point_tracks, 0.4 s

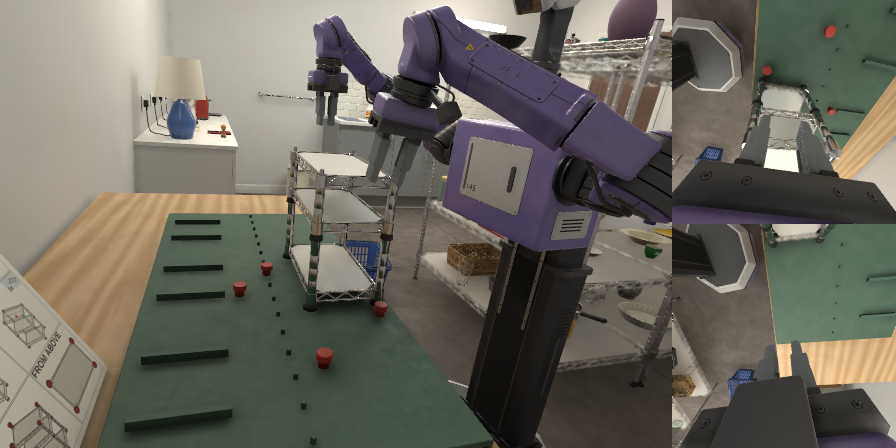R -28 -275 1077, -7 94 33, -92 6 -38, 21. L 81 -81 665, -25 86 45, -93 -9 -35, 36. Base. Camera 407, 10 -94 -32
0: (327.6, 71.7, 1.038)
1: (331.5, 119.9, 1.085)
2: (317.3, 119.4, 1.069)
10: (408.8, 101.5, 0.611)
11: (369.1, 171.5, 0.655)
12: (399.3, 176.1, 0.675)
base: (0.000, 0.000, 0.000)

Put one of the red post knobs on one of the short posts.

0: (327.7, 71.8, 1.038)
1: (331.6, 120.0, 1.085)
2: (317.4, 119.4, 1.070)
10: (417.0, 180.1, 0.605)
11: (378.1, 238.0, 0.673)
12: (409.0, 239.4, 0.686)
